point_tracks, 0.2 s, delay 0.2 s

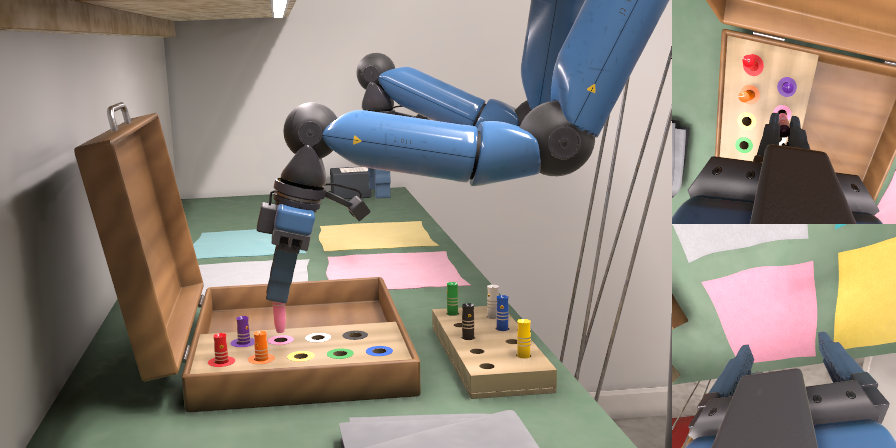R 86 -73 1616, 4 97 22, -8 -22 97, 94. L -80 91 1122, -22 96 20, -7 -22 97, 16. Base. Camera 449, -4 -97 -22
0: (376.6, 125.5, 1.589)
1: (382.1, 191.4, 1.560)
2: (374.7, 181.3, 1.671)
10: (295.1, 205.2, 1.099)
11: (277.0, 285.3, 1.139)
12: (277.1, 292.9, 1.105)
base: (0.000, 0.000, 0.000)

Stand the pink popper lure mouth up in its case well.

0: (376.7, 125.5, 1.589)
1: (382.2, 191.4, 1.560)
2: (374.8, 181.3, 1.671)
10: (296.1, 222.3, 1.103)
11: (278.1, 301.8, 1.142)
12: (278.1, 309.2, 1.111)
